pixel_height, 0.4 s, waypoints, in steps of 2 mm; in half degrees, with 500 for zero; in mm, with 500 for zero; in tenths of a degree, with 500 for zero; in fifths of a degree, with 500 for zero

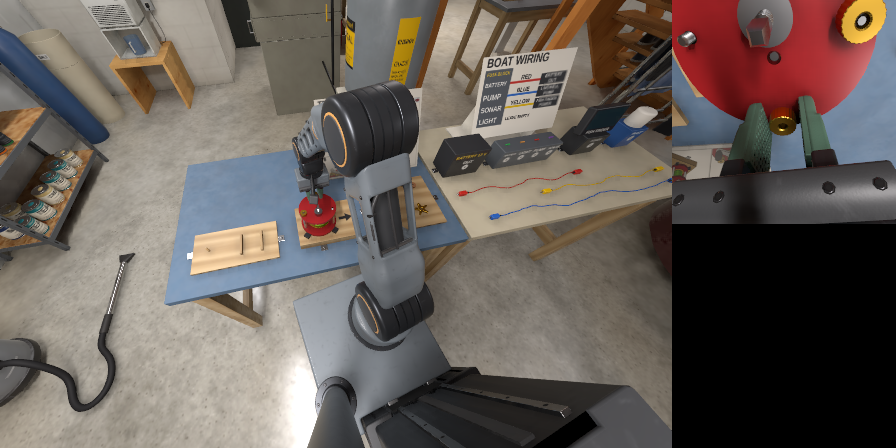R -73 585 485, 0 100 0, -95 0 -30, 27. Base. Head -22 58. Camera 1536, 0 85 53, 100 0 0

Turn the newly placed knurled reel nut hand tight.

R313193476501396500500 B500500500
